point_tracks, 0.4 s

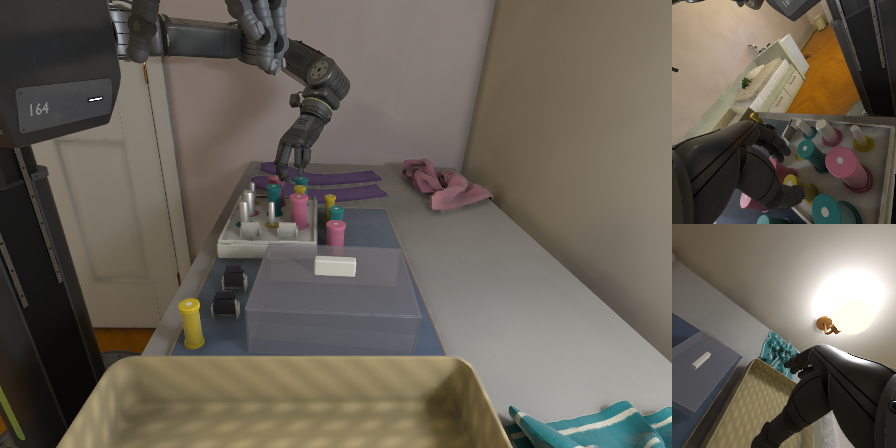R -92 -120 259, -5 90 43, 99 10 -10, 81, tips 13 -10 103, 18 89 104, 3 90 105, -11 90 102, -24 88 86. L -87 -101 748, -8 91 40, 48 -32 82, 38, tips 13 -14 104, 20 -65 105, 5 -64 106, -9 -34 53, -18 -33 49. Base. Camera 1143, 5 -90 -43
0: (181.2, -185.7, 0.207)
1: (136.1, 47.1, 0.264)
2: (273.9, 55.1, 0.254)
3: (0.013, -0.010, 0.103)
4: (0.018, 0.089, 0.104)
5: (0.003, 0.090, 0.105)
6: (-0.011, 0.090, 0.102)
7: (-0.024, 0.088, 0.086)
10: (294.1, 111.3, 0.699)
11: (299.9, 169.9, 0.771)
12: (283.2, 175.9, 0.724)
13: (0.013, -0.014, 0.104)
14: (0.020, -0.065, 0.105)
15: (0.005, -0.064, 0.106)
16: (-0.009, -0.034, 0.053)
17: (-0.018, -0.033, 0.049)
base: (0.000, 0.000, 0.000)

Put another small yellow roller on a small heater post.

0: (182.5, -185.5, 0.207)
1: (137.1, 47.1, 0.264)
2: (274.8, 55.3, 0.254)
10: (332.8, 125.1, 0.734)
11: (334.8, 179.6, 0.807)
12: (323.8, 186.8, 0.758)
15: (0.005, -0.065, 0.106)
16: (-0.009, -0.034, 0.055)
17: (-0.018, -0.033, 0.050)
